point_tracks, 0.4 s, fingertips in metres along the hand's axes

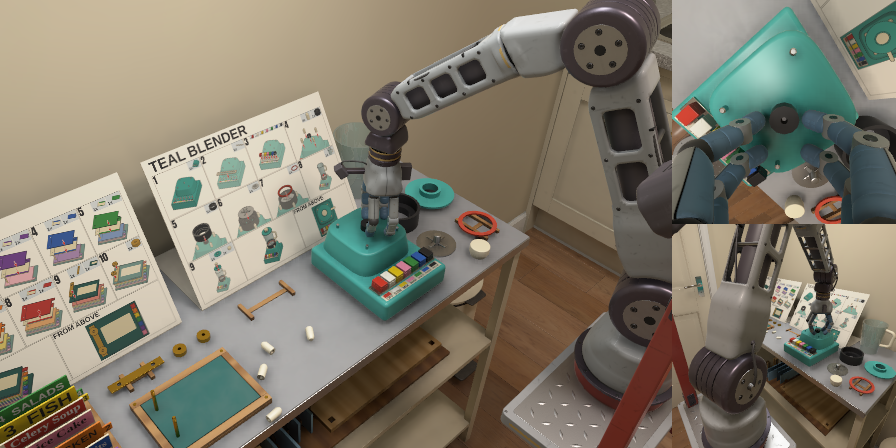R 81 -5 1281, -4 77 64, -10 -64 76, 33, tips 18 -25 147, 18 25 147, -18 24 147, -18 -24 146. Base. Camera 924, 2 -77 -63
0: (381.8, 170.4, 1.205)
1: (378.4, 229.3, 1.261)
2: (374.3, 212.1, 1.302)
3 thumb: (0.018, -0.025, 0.147)
4 index: (0.018, 0.025, 0.147)
5 middle: (-0.018, 0.024, 0.147)
6 ring: (-0.018, -0.024, 0.146)
base: (0.000, 0.000, 0.000)

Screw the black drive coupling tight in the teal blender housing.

0: (376.3, 165.5, 1.217)
1: (383.5, 220.7, 1.282)
2: (360.0, 211.0, 1.303)
